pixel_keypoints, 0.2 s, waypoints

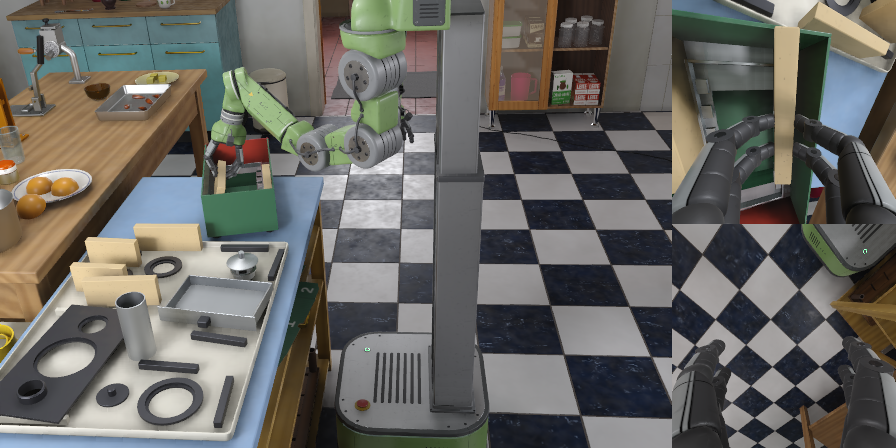R 198 -276 2470, 5 87 49, -76 35 -55, 126, tips 18 -74 147, 18 74 147, -18 74 147, -18 -74 147. L -316 -146 1970, -24 87 44, -96 -15 -23, 15, tips 18 16 146, 18 -16 146, -18 -16 146, -18 16 146. Base. Camera 1756, -5 -87 -49

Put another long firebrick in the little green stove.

R555331500i500500500m500500500r500500500 L388361499377420500385422498t500479490i500531484m500532483r500468483 B500500500
